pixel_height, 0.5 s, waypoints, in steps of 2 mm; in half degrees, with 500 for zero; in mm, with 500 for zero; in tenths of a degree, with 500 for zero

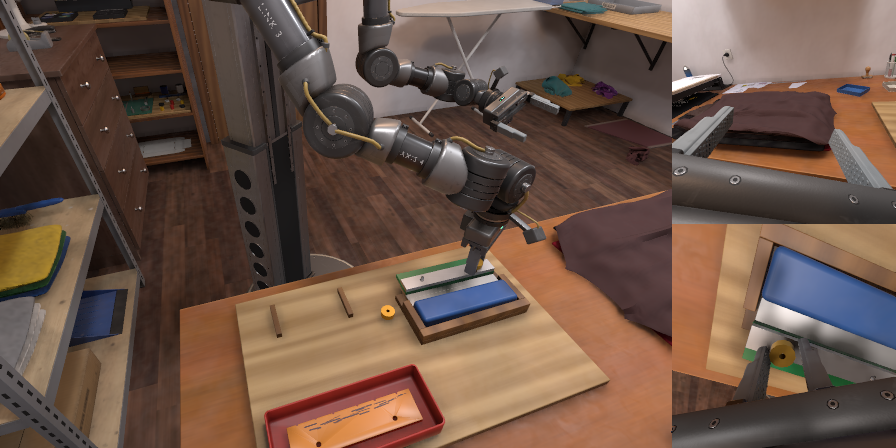R 283 549 538, 0 100 0, -64 0 -77, 33. L 497 396 871, 59 7 -81, -77 37 -52, 110. Base. Camera 1364, 0 64 77, 100 0 0

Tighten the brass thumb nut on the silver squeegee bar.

R475262408501419500500 L536122484
